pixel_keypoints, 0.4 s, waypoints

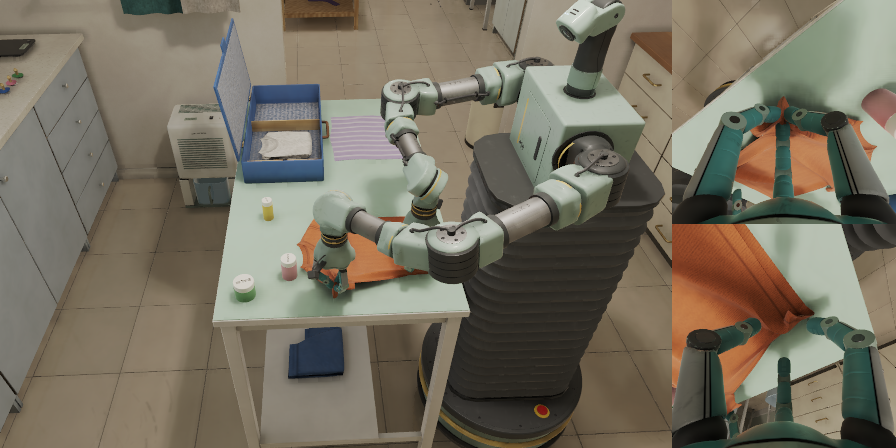R 206 84 1357, 1 75 66, 47 58 -67, 59, tips 0 -38 147, 33 19 147, -33 19 147. L -3 145 1299, 1 74 67, -100 -1 2, 3, tips 0 8 144, 8 -6 143, -8 -6 142. Base. Camera 1855, -1 -75 -66

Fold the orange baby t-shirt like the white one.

R585495500t500500500i500500500m500500501 L496532491487585491506586491t500476483i471518474m527517476 B500500500
